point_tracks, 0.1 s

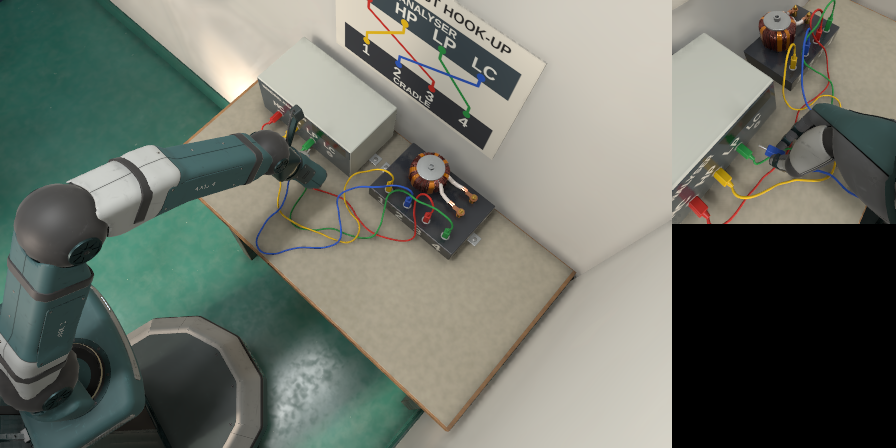R -70 -132 1119, -22 -32 92, 72 58 37, 1, tips 16 35 124, 16 58 125, 7 45 63. Camera 1087, -2 -35 -94
0: (312.2, 174.2, 1.009)
1: (298.4, 157.7, 1.116)
2: (305.8, 163.9, 1.123)
3: (0.016, 0.035, 0.124)
4: (0.016, 0.058, 0.125)
5: (0.007, 0.045, 0.063)

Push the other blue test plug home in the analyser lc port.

0: (320.6, 178.1, 1.024)
1: (308.8, 159.9, 1.131)
2: (314.9, 166.5, 1.139)
3: (0.017, 0.046, 0.121)
4: (0.018, 0.048, 0.122)
